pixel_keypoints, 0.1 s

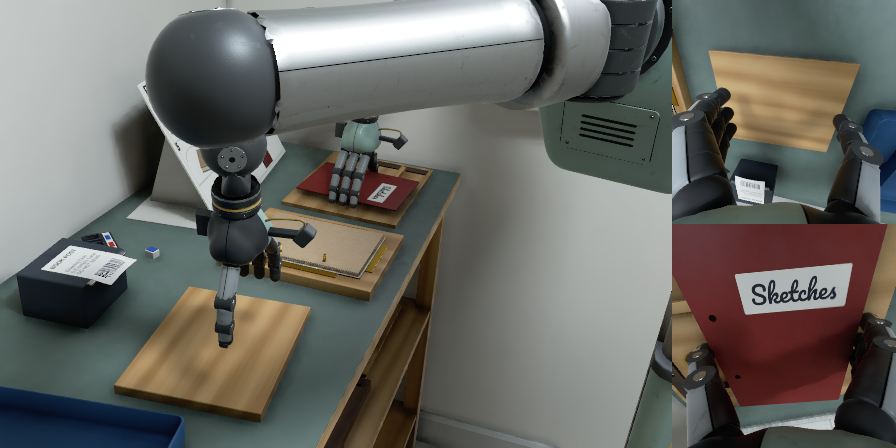R 47 -78 1537, -5 90 44, -40 38 -83, 126, tips 0 -88 137, 23 85 140, 0 85 140, -23 84 140. L -122 100 976, -2 82 57, -23 55 -80, 118, tips 0 69 145, 23 -67 147, 0 -67 147, -23 -67 147. Base. Camera 654, 5 -89 -46

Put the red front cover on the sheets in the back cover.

R526357498t500507504i500498501m500496502r500496502 L402500500388665498424562502t500500500i500500500m500500500r500500500
